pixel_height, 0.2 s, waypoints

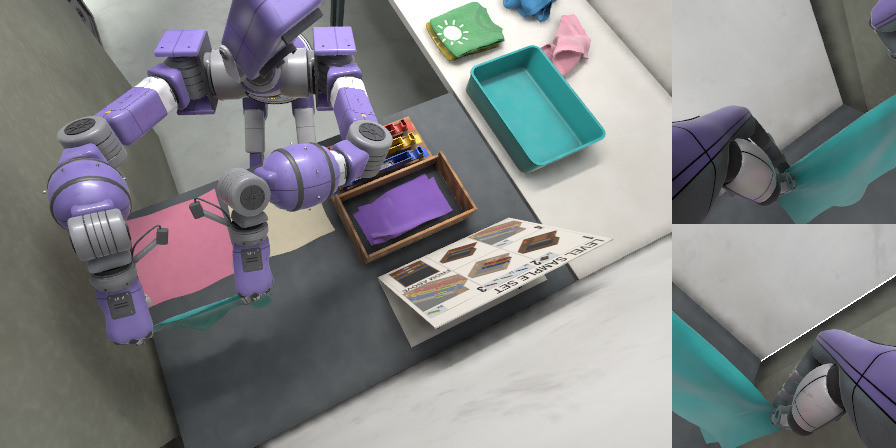R -328 703 21, -20 96 -22, 35 -14 -93, 0, tips 14 37 125, 17 50 125, 7 45 63, -10 43 55. L -145 713 99, -10 98 -17, -21 14 97, 0, tips 17 -46 122, 17 -60 124, 7 -45 63, -10 -43 56. Base. Camera 933, 4 95 32, 100 -4 0

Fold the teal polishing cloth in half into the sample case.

R146329230t504524491i505477488m500500501r500500500 L249289219500500500500t502478487i503525489m500500500r500500500 B500500500
